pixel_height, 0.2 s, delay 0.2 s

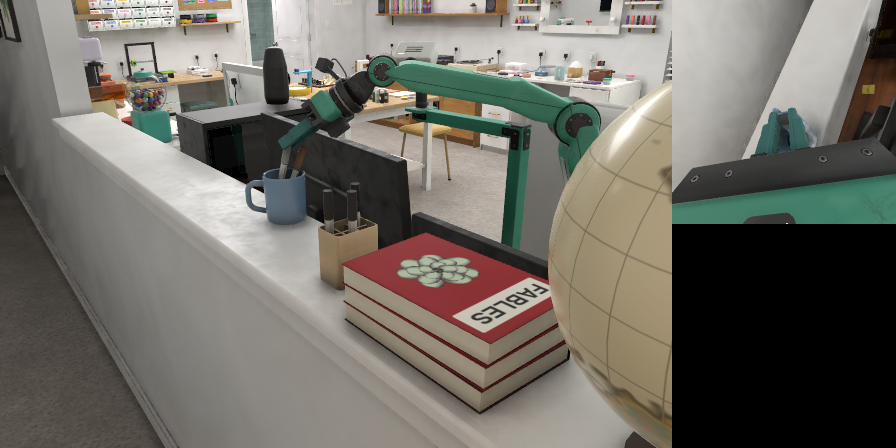R -98 245 1035, -80 58 11, 33 29 90, 13. Camera 389, -1 37 93, 100 4 0

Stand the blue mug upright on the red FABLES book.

R288145137500500499536
